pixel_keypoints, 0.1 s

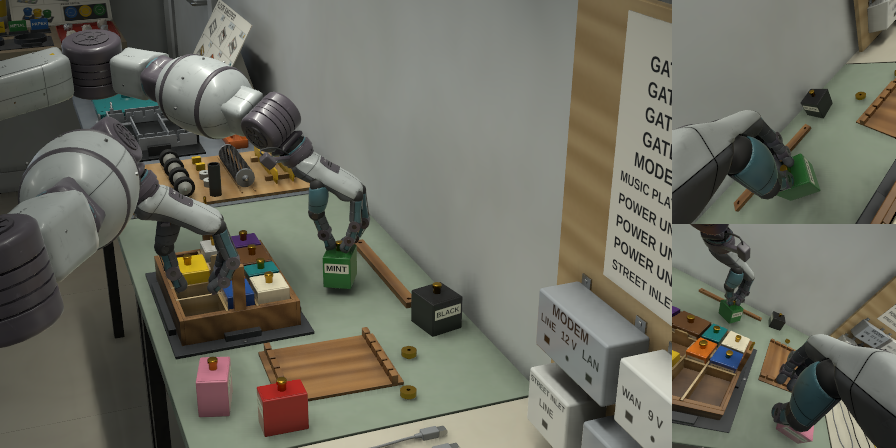R -216 87 1554, 2 92 40, 100 -6 8, 31, tips 21 32 153, 34 84 155, 9 83 155. L 5 30 1836, 2 92 40, -100 1 4, 6, tips 22 -44 153, 33 -70 155, 10 -70 155. Base. Camera 1708, -2 -92 -40

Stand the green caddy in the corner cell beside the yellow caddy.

R361512472349621473386618472t500500500i500500499m500500500 L488398489485490489496491489t500494498i499503499m500503499 B500500500
